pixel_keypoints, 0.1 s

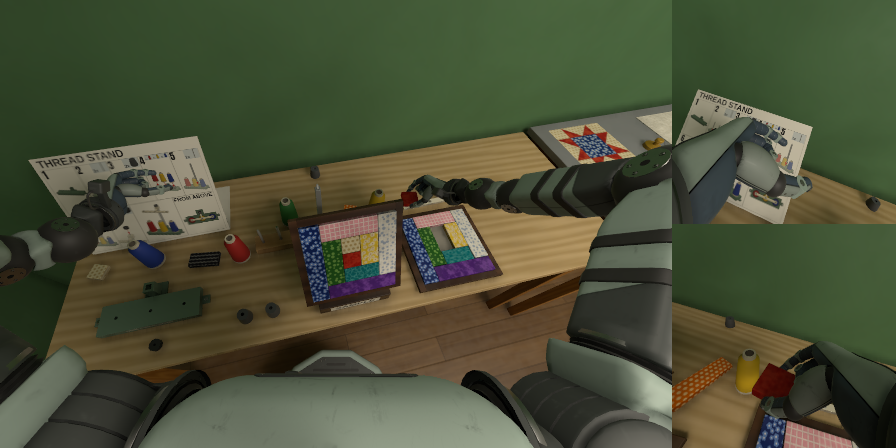R 216 -76 746, -56 44 70, 0 -85 53, 25, tips 11 14 104, 13 65 105, 5 38 53, -8 36 47. L -385 -95 561, 57 -32 75, 76 55 -35, 33, tips 13 -8 105, 13 -71 105, 6 -36 62, -8 -34 55. Base. Head 0 58. Camera 750, 0 -53 -85

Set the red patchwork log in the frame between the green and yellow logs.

R621443531587484531584471519t503521496i503480496m500500501r500499501 L251453500330444498315424502t500500500i500500500m500500499r500500500 B500500500 E500499
